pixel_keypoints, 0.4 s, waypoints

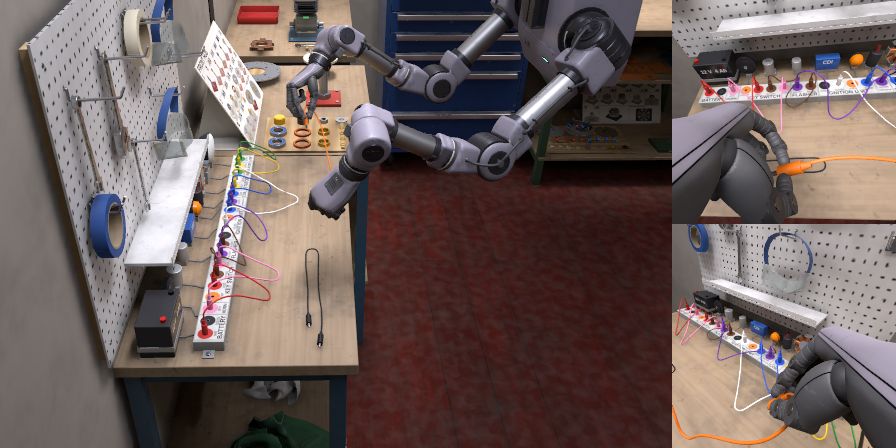R -82 -294 1868, 11 99 8, -94 13 -31, 3, tips 15 37 124, 21 53 125, 5 56 125, -12 42 56, -28 39 51. L -8 -35 1542, 12 47 87, 89 -44 12, 1, tips 15 -34 108, 22 -56 109, 5 -45 63, -12 -43 56, -28 -40 51. Base. Camera 1000, 0 -83 -56

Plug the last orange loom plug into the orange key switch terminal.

R464269500472335499466336500t502520492i499489496m500490495r500500500l500500501 L489432500499473499492477500t501495498i500506497m500501501r500500500l500500500 B540605505
